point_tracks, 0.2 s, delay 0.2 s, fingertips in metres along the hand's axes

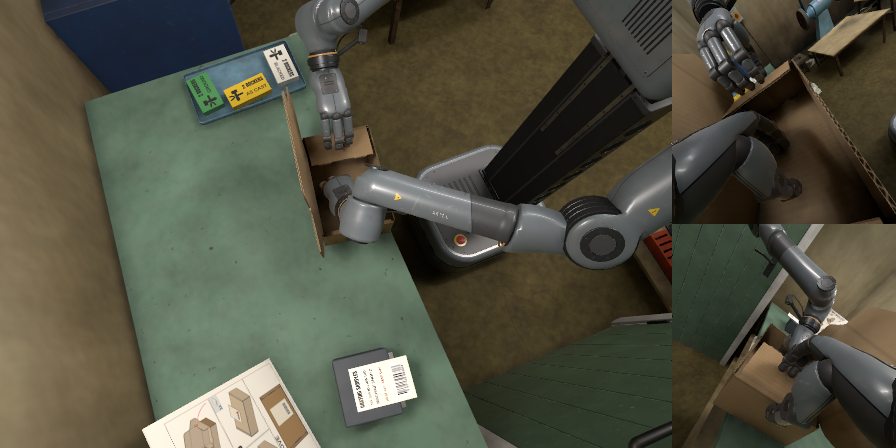R 9 -206 856, 5 53 85, 17 83 -53, 51, tips 17 13 124, 27 80 124, 6 82 125, -16 81 121. L 23 -46 890, 1 30 95, 39 88 -28, 49, tips 17 -15 124, 27 -80 125, 6 -80 125, -16 -81 121. Base. Camera 1657, -1 -29 -96
0: (336.5, 85.5, 0.754)
1: (336.5, 119.4, 0.874)
2: (342.1, 141.9, 0.837)
3 thumb: (0.017, 0.013, 0.124)
4 index: (0.027, 0.080, 0.124)
5 middle: (0.006, 0.082, 0.125)
6 ring: (-0.016, 0.081, 0.121)
10: (345.9, 182.3, 0.776)
11: (351.0, 215.9, 0.881)
12: (339.2, 190.2, 0.900)
13 thumb: (0.017, -0.015, 0.124)
14 index: (0.027, -0.080, 0.125)
15 middle: (0.006, -0.080, 0.125)
16 ring: (-0.016, -0.081, 0.121)
base: (0.000, 0.000, 0.000)

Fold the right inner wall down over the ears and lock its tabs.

0: (338.1, 115.3, 0.795)
1: (336.1, 133.0, 0.920)
2: (341.3, 158.8, 0.896)
4 index: (0.026, 0.080, 0.124)
5 middle: (0.006, 0.081, 0.125)
10: (345.9, 185.9, 0.790)
11: (351.4, 218.3, 0.896)
12: (339.9, 193.3, 0.915)
13 thumb: (0.019, -0.018, 0.124)
14 index: (0.026, -0.080, 0.125)
15 middle: (0.006, -0.085, 0.126)
